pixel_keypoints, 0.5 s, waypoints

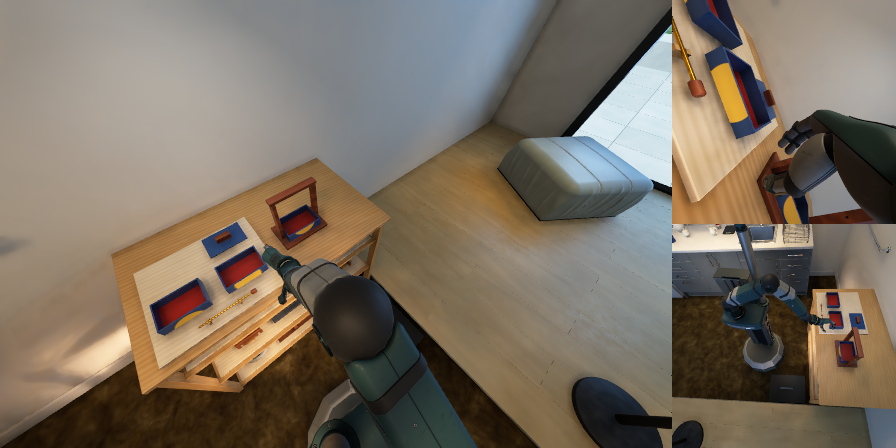R -209 124 820, -2 11 99, -82 -58 4, 46, tips 15 17 124, 21 78 126, 4 77 126. Base. Head 58 52. Camera 815, 0 -61 -79

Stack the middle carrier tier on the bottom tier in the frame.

R434551500449557500435541500t500501500i500501500m500500500 B452501484 E499500
